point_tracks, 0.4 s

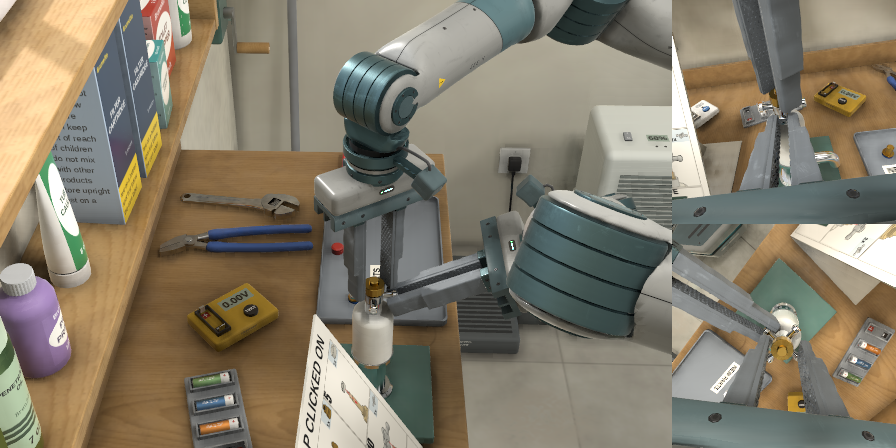R 44 69 1079, 1 78 63, -87 32 -38, 33. L 77 91 1097, -90 32 28, 2 -63 78, 10. Base. Camera 1775, -1 -78 -62
0: (373.5, 200.9, 1.004)
1: (390.6, 273.2, 1.089)
2: (352.6, 288.5, 1.069)
10: (492.3, 267.4, 1.062)
11: (397.7, 289.4, 1.108)
12: (398.6, 306.6, 1.085)
base: (0.000, 0.000, 0.000)

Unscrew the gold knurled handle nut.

0: (373.4, 200.8, 1.004)
1: (392.7, 287.1, 1.070)
2: (351.6, 274.7, 1.088)
10: (492.4, 267.4, 1.062)
11: (397.9, 292.2, 1.104)
12: (398.4, 303.7, 1.089)
